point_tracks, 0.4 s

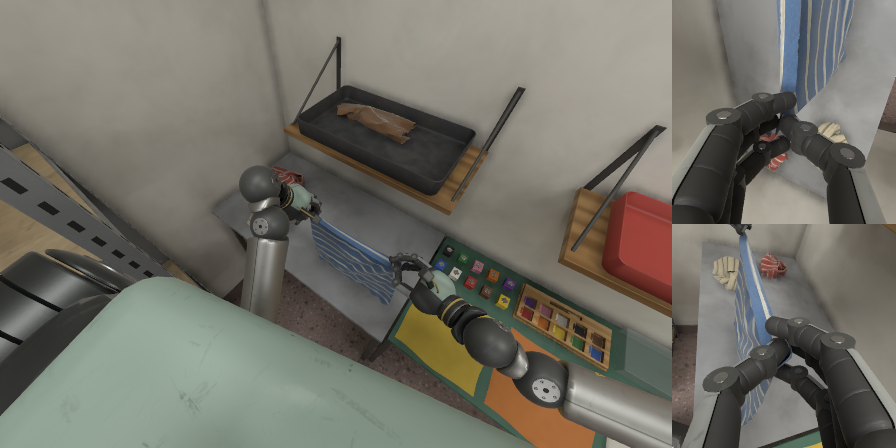R 153 97 593, -45 -44 78, 73 -69 3, 0, tips 0 -5 145, 23 -6 143, 0 11 150, -23 -6 144. L -76 -34 689, 30 17 94, -60 80 5, 0, tips 0 5 145, 23 1 145, 0 -12 149, -23 0 145. Base. Head 23 54. Camera 829, 0 -58 -81
0: (435.9, 295.8, 0.500)
1: (394.8, 265.5, 0.592)
2: (400.7, 259.8, 0.593)
3: (0.000, -0.005, 0.145)
4: (0.023, -0.006, 0.143)
5: (0.000, 0.011, 0.150)
6: (-0.023, -0.006, 0.144)
10: (287.7, 199.8, 0.577)
11: (306.1, 213.7, 0.690)
12: (310.3, 208.0, 0.689)
13: (0.000, 0.005, 0.145)
14: (0.023, 0.001, 0.145)
15: (0.000, -0.012, 0.149)
16: (-0.023, 0.000, 0.145)
base: (0.000, 0.000, 0.000)
head: (0.397, 0.950)

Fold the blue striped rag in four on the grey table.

0: (433.4, 294.2, 0.517)
1: (393.8, 265.1, 0.610)
2: (399.6, 259.6, 0.611)
3: (0.000, 0.008, 0.138)
4: (0.023, -0.005, 0.144)
5: (0.000, -0.005, 0.144)
10: (290.7, 201.2, 0.593)
11: (307.5, 214.4, 0.706)
12: (311.5, 208.8, 0.706)
13: (0.000, -0.005, 0.140)
14: (0.023, 0.001, 0.144)
15: (0.000, -0.001, 0.144)
16: (-0.023, 0.000, 0.144)
head: (0.395, 0.948)
